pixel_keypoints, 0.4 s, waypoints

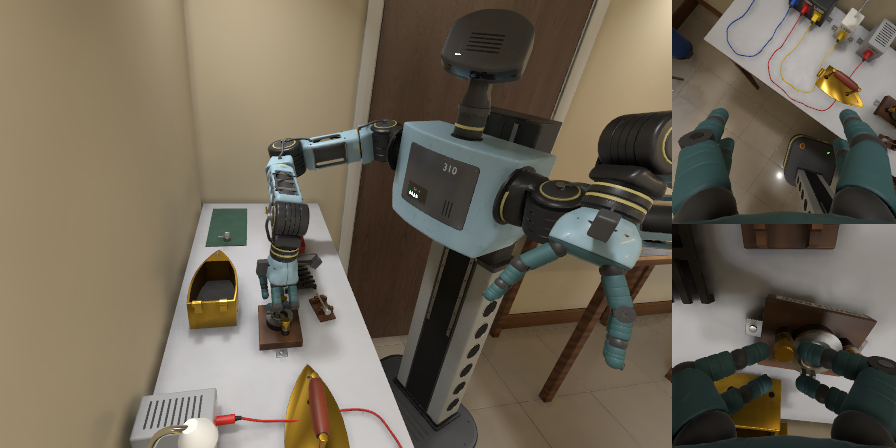R -138 185 797, -21 89 40, 42 46 -79, 23, tips 19 -19 109, 19 19 109, -19 19 109, -19 -19 109. L 252 112 415, -40 91 14, -73 -41 55, 112, tips 19 66 131, 19 -66 131, -19 -66 131, -19 66 131. Base. Camera 583, 10 -88 -46

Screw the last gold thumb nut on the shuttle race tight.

R448554497435625467456628509t500500500i500500500m500500500r500500500 L763502501657597501776690500 B500500500
